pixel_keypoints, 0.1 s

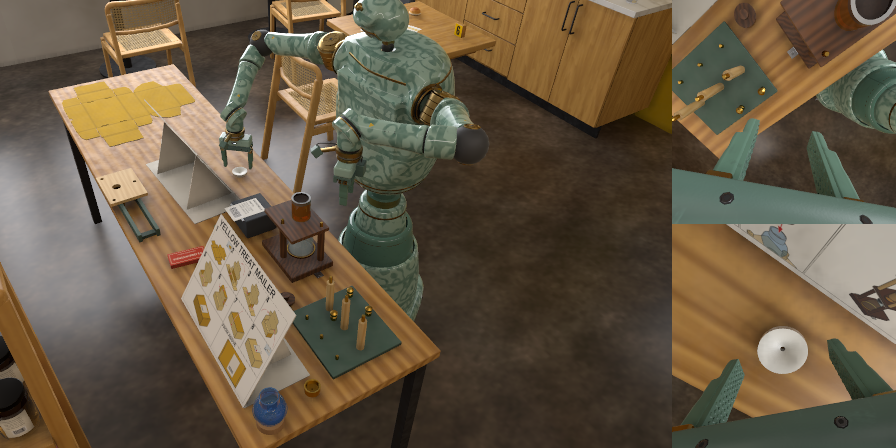R -365 -222 2153, -4 76 65, -99 -11 8, 84. L 28 -79 1561, -4 76 65, 29 -61 74, 49. Base. Camera 1292, 4 -76 -65

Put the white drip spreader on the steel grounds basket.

R399369501415413501388408501 L512399500 B500500500
